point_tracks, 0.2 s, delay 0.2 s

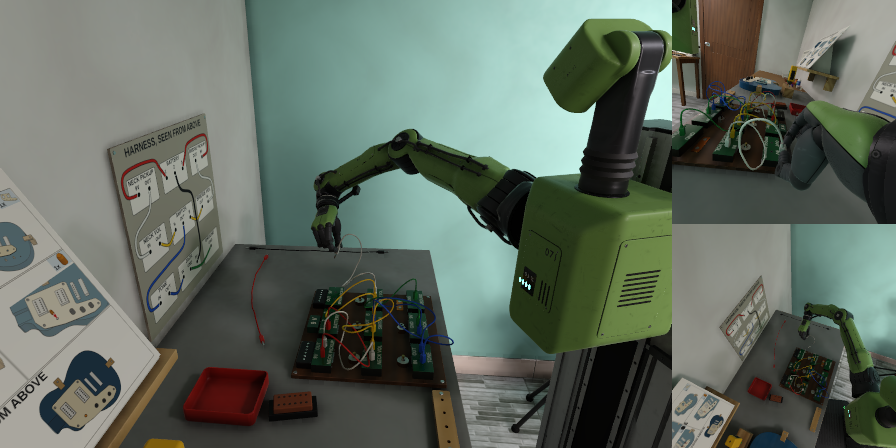R 1 79 1142, 25 97 -6, -38 5 -92, 0, tips 16 35 106, 19 54 109, 7 46 62, -10 43 55. Base. Camera 1412, -2 -92 -38
0: (324.0, 209.1, 1.149)
1: (336.8, 252.1, 1.151)
2: (334.0, 253.0, 1.133)
3: (0.016, 0.035, 0.106)
4: (0.019, 0.054, 0.109)
5: (0.007, 0.046, 0.062)
6: (-0.010, 0.043, 0.055)
base: (0.000, 0.000, 0.000)

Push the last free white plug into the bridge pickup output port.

0: (308.9, 224.5, 1.089)
1: (331.1, 266.3, 1.094)
2: (327.1, 268.6, 1.077)
3: (0.020, 0.055, 0.093)
4: (0.023, 0.034, 0.093)
6: (-0.010, 0.043, 0.056)
